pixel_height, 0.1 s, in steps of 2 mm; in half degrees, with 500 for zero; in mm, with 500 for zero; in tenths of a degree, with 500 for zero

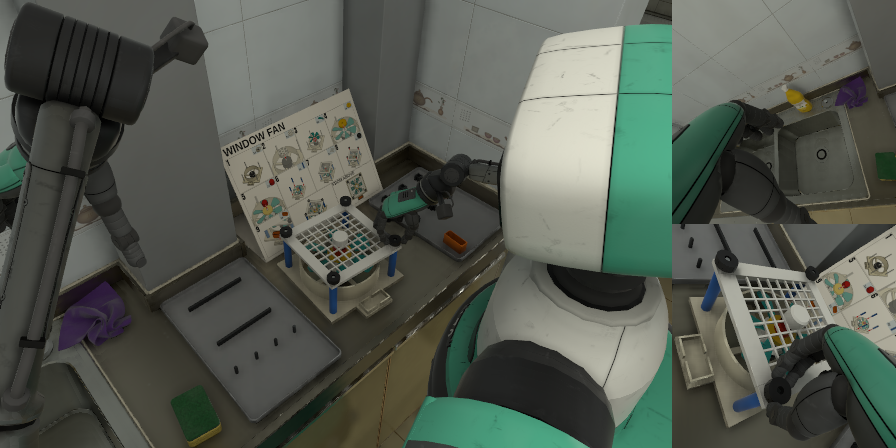R 137 810 814, 0 100 0, -99 0 17, 21, tips 13 28 124, 23 64 125, 6 63 125, -10 40 60, -21 40 54. L -228 332 340, 0 100 0, 87 0 -49, 96, tips 15 12 123, 21 -106 124, 4 -106 125, -13 -107 122, -28 -104 102. Base. Camera 1719, 0 69 73, 100 -1 0

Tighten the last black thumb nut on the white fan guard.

R394237456500552501485t503513497i499494498m500493497r500501497l500500498 L087232693 B500500500
